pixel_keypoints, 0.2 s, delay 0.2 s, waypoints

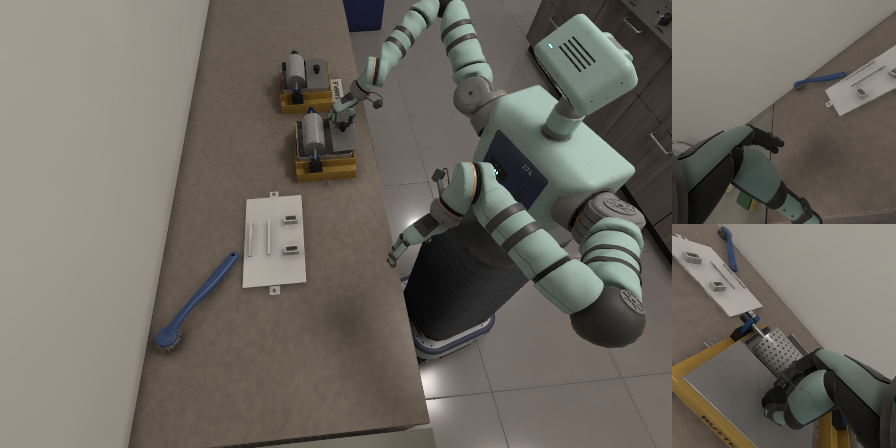R 21 -324 1179, 1 53 85, -100 9 -4, 19, tips 13 22 104, 18 53 105, 3 53 105. L 160 56 785, 1 54 84, 86 -44 27, 81, tips 13 10 103, 18 -89 104, 3 -89 105. Base. Camera 950, -1 -54 -84

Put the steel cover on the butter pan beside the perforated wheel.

R502306501505351501499352502t501512497i500493498m500495498 L582491500 B500500500
